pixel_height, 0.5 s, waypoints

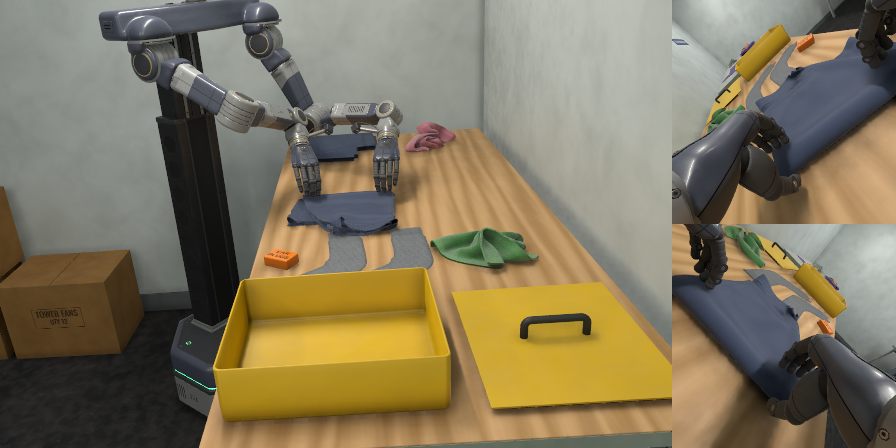R -113 598 1751, 5 98 -19, 24 -19 -95, 45, tips 15 17 124, 21 77 125, 4 77 125, -13 78 121, -28 79 110. L 89 598 1743, -3 98 -20, 18 20 96, 46, tips 15 -16 124, 21 -77 125, 4 -77 125, -12 -78 122, -28 -80 109. Base. Camera 639, -3 38 93, 100 8 0

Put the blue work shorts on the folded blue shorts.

R313196022500500500501t500500500i500500500m500500500r500500500l500500500 L381191022500500500501t500500500i500500500m500500500r500500500l500500500 B500500500
